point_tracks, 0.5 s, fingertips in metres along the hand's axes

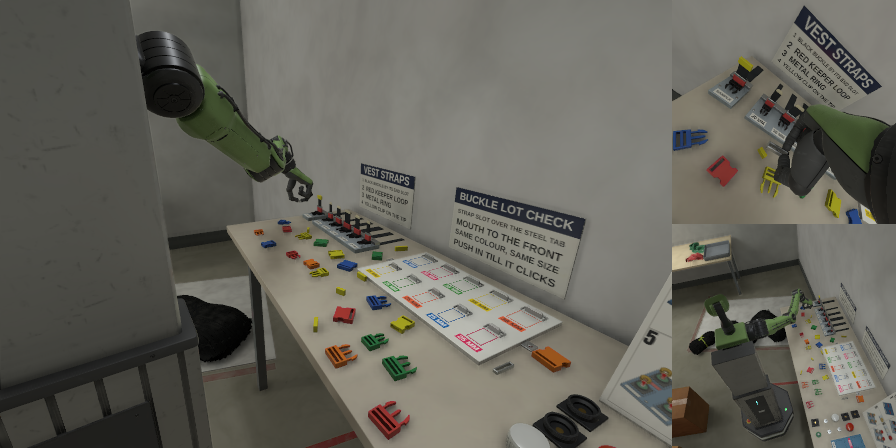R -134 -77 1226, -7 97 22, 89 -4 46, 1, tips 18 35 106, 19 56 108, 6 45 63, -10 43 56. Base. Camera 439, 1 -95 -32
0: (300.5, 170.0, 1.199)
1: (296.3, 202.5, 1.221)
2: (301.5, 202.4, 1.230)
3 thumb: (0.018, 0.035, 0.106)
4 index: (0.019, 0.056, 0.108)
5 middle: (0.006, 0.045, 0.063)
6 ring: (-0.010, 0.043, 0.056)
base: (0.000, 0.000, 0.000)

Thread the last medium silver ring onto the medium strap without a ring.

0: (292.9, 169.2, 1.214)
1: (293.2, 201.3, 1.245)
2: (297.3, 200.2, 1.258)
3 thumb: (0.018, 0.040, 0.103)
4 index: (0.020, 0.050, 0.104)
5 middle: (0.006, 0.044, 0.063)
6 ring: (-0.010, 0.042, 0.056)
base: (0.000, 0.000, 0.001)
